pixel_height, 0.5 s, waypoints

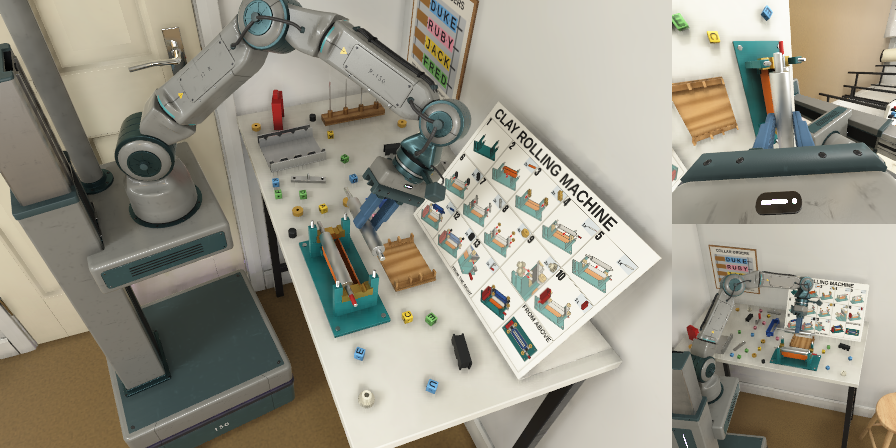R 56 642 630, -52 83 -18, -79 -55 -27, 24. Camera 796, 0 72 70, 100 0 0

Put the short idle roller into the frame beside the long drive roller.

R351245099493500524476
